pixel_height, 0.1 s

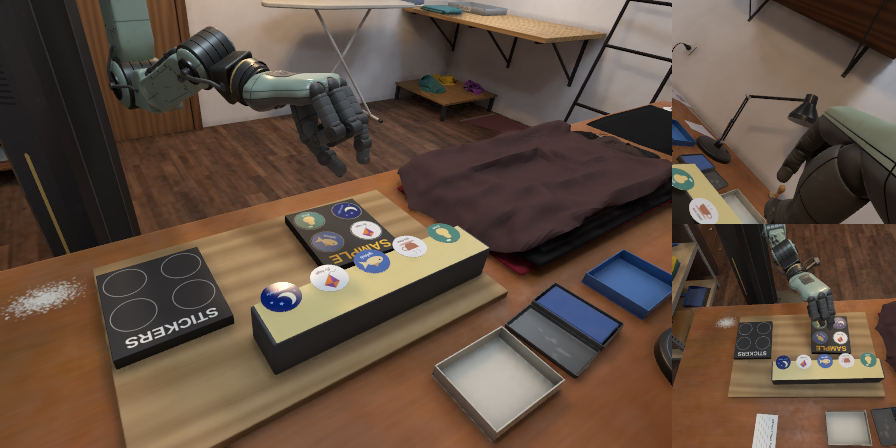R 32 246 509, 53 76 -38, 66 -65 -37, 11, tips 20 35 148, 21 77 150, 8 53 90, -14 48 80. Base. Camera 457, 3 58 82, 100 -6 0

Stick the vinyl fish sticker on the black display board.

R346166200498498498501t500499500i500500500m500500500r500500500 B500500500
